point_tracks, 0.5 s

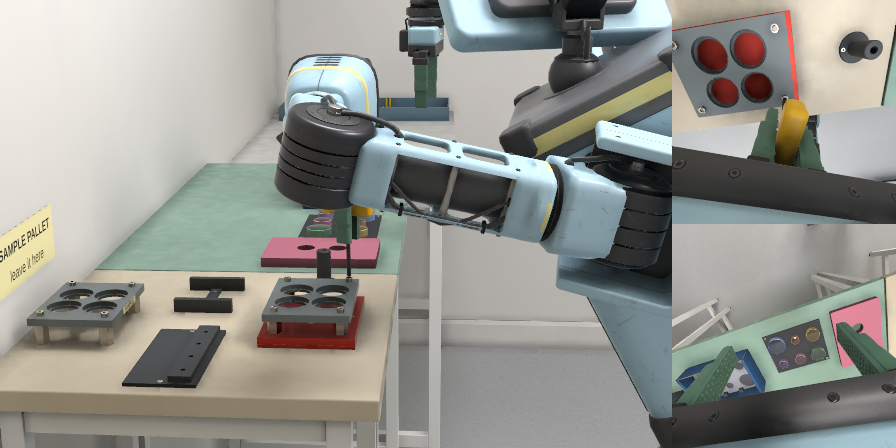R 157 -224 1811, 2 96 26, -22 26 -94, 110. L 17 12 1451, 3 96 27, 45 -25 85, 15. Base. Camera 511, -2 -96 -26
0: (425.4, 24.9, 1.780)
1: (430.0, 89.5, 1.872)
2: (419.7, 100.3, 1.750)
10: (345.4, 147.2, 1.419)
11: (352.8, 228.4, 1.466)
12: (341.6, 234.9, 1.436)
base: (0.000, 0.000, 0.000)

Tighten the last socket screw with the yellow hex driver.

0: (425.4, 25.0, 1.780)
1: (430.0, 89.6, 1.873)
2: (419.7, 100.4, 1.750)
10: (345.8, 146.2, 1.418)
11: (343.4, 228.9, 1.459)
12: (351.0, 232.3, 1.442)
